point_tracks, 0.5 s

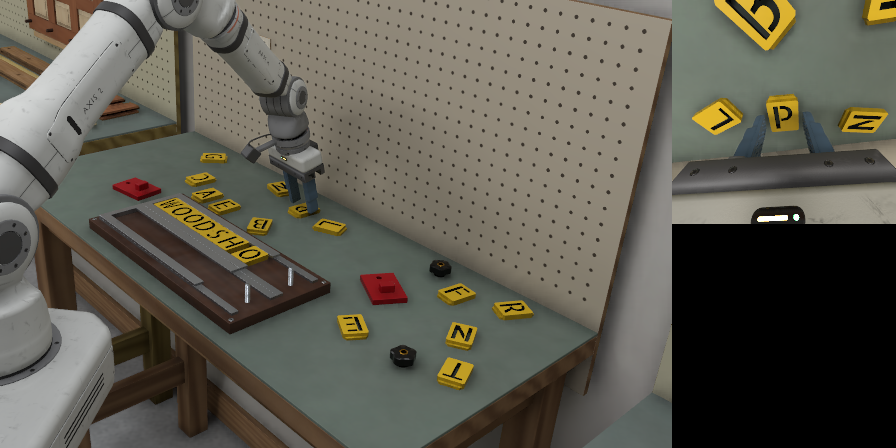R -63 -45 1523, 13 81 57, -63 -37 68, 45. Base. Camera 651, 6 -90 -43
0: (292.2, 145.6, 1.454)
1: (312.8, 205.7, 1.501)
2: (292.3, 193.7, 1.545)
base: (0.000, 0.000, 0.000)

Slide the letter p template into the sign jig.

0: (291.8, 150.3, 1.458)
1: (310.0, 208.8, 1.509)
2: (294.4, 199.4, 1.543)
